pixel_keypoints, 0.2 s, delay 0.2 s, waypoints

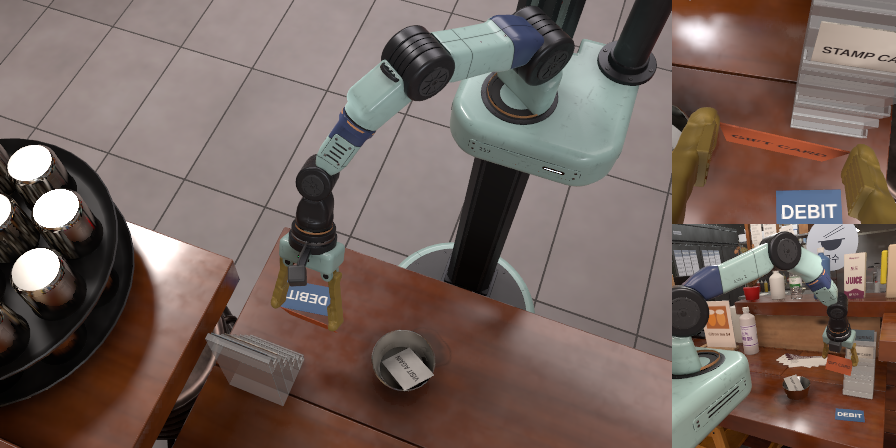R -44 129 1089, -9 86 50, -88 -30 36, 84. Camera 1167, -3 -50 -87

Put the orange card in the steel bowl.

R507526496541640488491608508
